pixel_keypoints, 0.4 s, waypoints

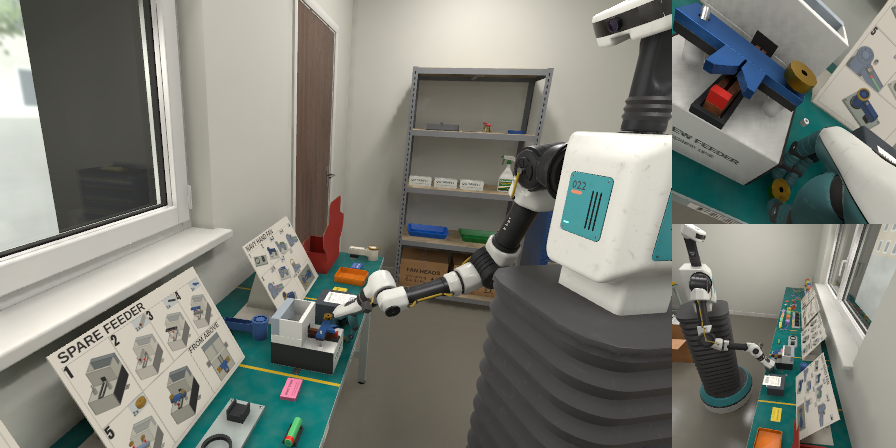R 23 357 1157, -5 96 28, -94 -13 30, 17, tips 15 32 124, 23 64 125, 6 64 125, -10 43 56, -22 42 51. Base. Camera 1424, 4 -96 -27

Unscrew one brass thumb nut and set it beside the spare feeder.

R508614498514669497499663500t500493500i500507500m500507500r500500501l501499501 B500500500
